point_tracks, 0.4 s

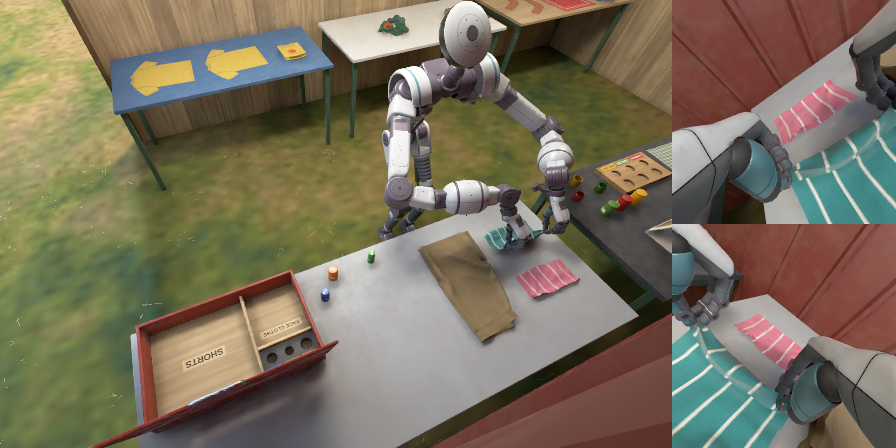R 785 85 1571, -1 62 79, 55 66 -51, 0, tips 22 52 151, 30 70 154, 6 66 152. L 981 21 1621, 0 62 79, -36 -73 58, 0, tips 22 -51 151, 30 -70 154, 6 -70 152. Base. Camera 1369, 0 -62 -78
0: (520.9, 225.5, 1.477)
1: (507.7, 240.3, 1.576)
2: (511.3, 243.3, 1.566)
3: (0.022, 0.052, 0.151)
4: (0.030, 0.070, 0.154)
5: (0.006, 0.066, 0.152)
10: (559.4, 210.8, 1.527)
11: (544.8, 225.9, 1.627)
12: (547.8, 229.1, 1.615)
13: (0.022, -0.051, 0.151)
14: (0.030, -0.070, 0.154)
15: (0.006, -0.070, 0.152)
base: (0.000, 0.000, 0.000)

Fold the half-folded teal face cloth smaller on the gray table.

0: (522.9, 228.0, 1.470)
1: (509.5, 242.7, 1.569)
2: (513.2, 245.8, 1.559)
3: (0.024, 0.063, 0.147)
4: (0.030, 0.060, 0.150)
5: (0.006, 0.065, 0.152)
10: (561.4, 212.9, 1.521)
11: (546.6, 227.9, 1.621)
12: (549.7, 231.2, 1.609)
13: (0.023, -0.061, 0.148)
14: (0.030, -0.062, 0.150)
